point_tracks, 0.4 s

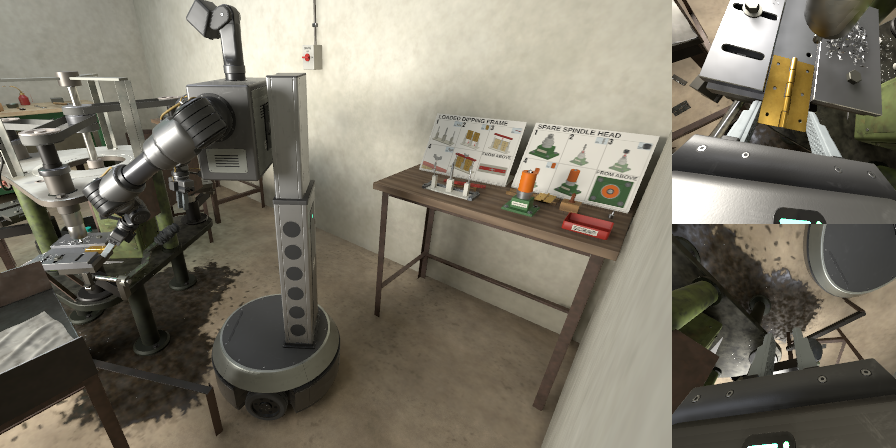R -655 -76 1461, -8 94 33, 83 24 -50, 26. L -886 98 1334, -67 70 26, -12 -44 89, 62. Base. Camera 1330, 0 -90 -44
0: (180.0, 177.6, 1.421)
1: (178.9, 204.0, 1.472)
2: (185.4, 206.3, 1.449)
10: (124.2, 226.6, 1.303)
11: (113.3, 242.8, 1.370)
12: (103.4, 253.4, 1.297)
base: (0.000, 0.000, 0.000)

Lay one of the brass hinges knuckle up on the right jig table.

0: (180.0, 177.5, 1.421)
1: (175.6, 202.8, 1.483)
2: (188.6, 207.4, 1.438)
10: (124.2, 226.7, 1.303)
11: (114.0, 242.1, 1.376)
12: (102.7, 254.2, 1.292)
